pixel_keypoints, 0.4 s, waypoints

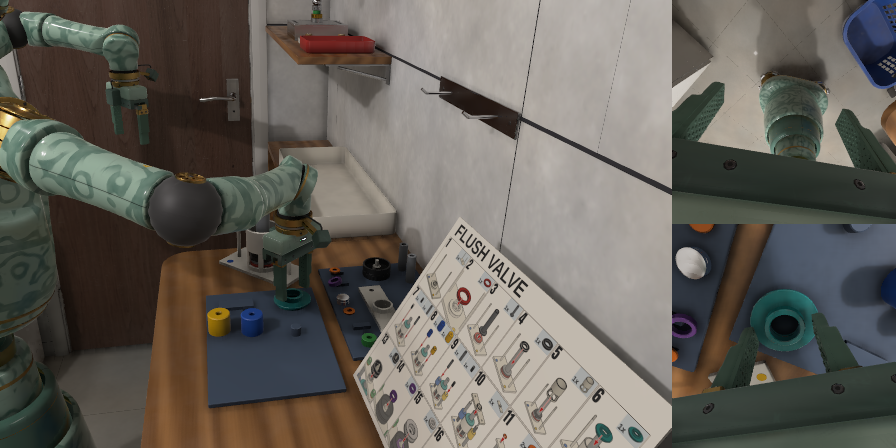R -81 118 1093, -3 91 40, -61 30 -73, 54. L -501 -220 1431, -3 91 40, 73 30 -61, 110. Base. Camera 594, 3 -91 -40

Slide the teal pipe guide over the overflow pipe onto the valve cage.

R455514504 L290291500 B500500500
